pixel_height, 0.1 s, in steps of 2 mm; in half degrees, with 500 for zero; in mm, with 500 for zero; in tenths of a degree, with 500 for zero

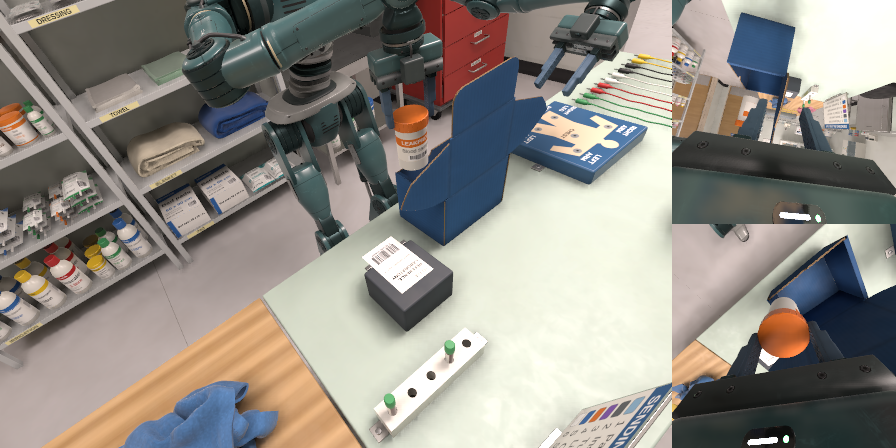R 66 342 596, 2 100 0, 98 -2 21, 64. L 351 378 673, -65 61 -44, 56 1 -83, 46. Base. Camera 1414, -14 70 70, 98 20 0

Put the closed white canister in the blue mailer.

R421108535500481500490 L553084517
